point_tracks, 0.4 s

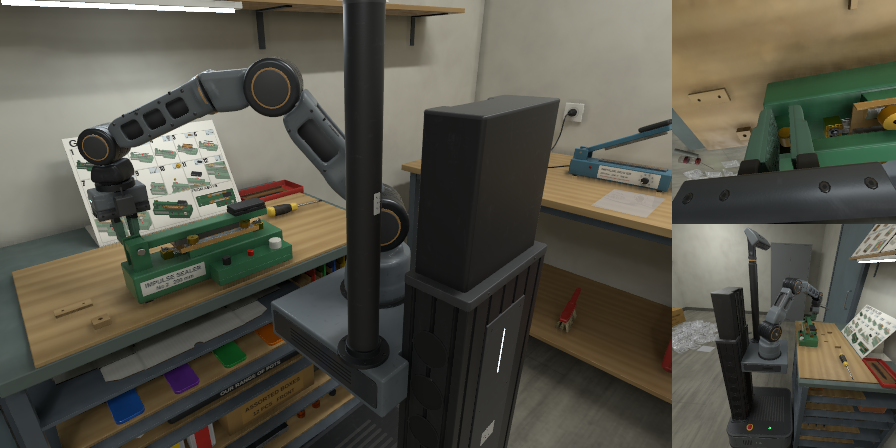R -426 23 846, 3 92 39, 76 -27 59, 14. Base. Camera 467, -2 -92 -39
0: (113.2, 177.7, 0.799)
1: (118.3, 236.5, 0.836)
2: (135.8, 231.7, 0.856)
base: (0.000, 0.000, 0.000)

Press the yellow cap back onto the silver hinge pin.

0: (113.4, 178.4, 0.799)
1: (120.4, 236.6, 0.838)
2: (134.1, 232.8, 0.853)
